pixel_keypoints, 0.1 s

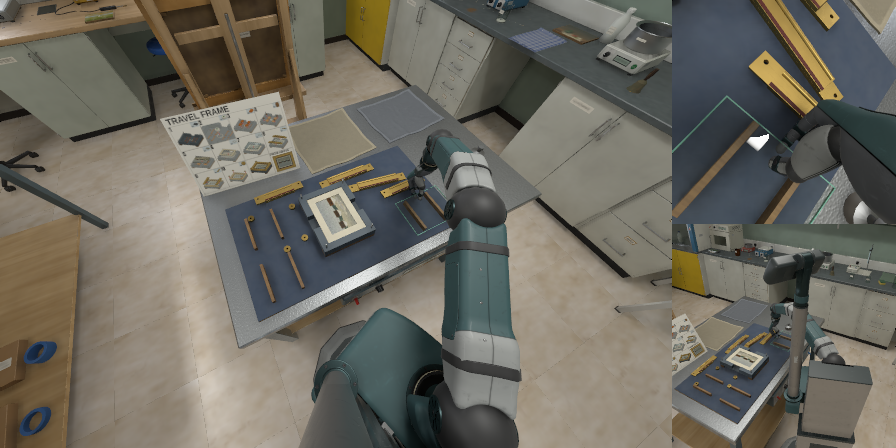R 323 -107 879, 27 86 43, -36 -33 87, 0, tips 15 38 123, 16 61 125, 7 44 65. Base. Head 44 61. Camera 764, 0 -48 -87

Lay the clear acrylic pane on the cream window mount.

R580409473586456469581453482t501508497i501493498m500500498 B500500500
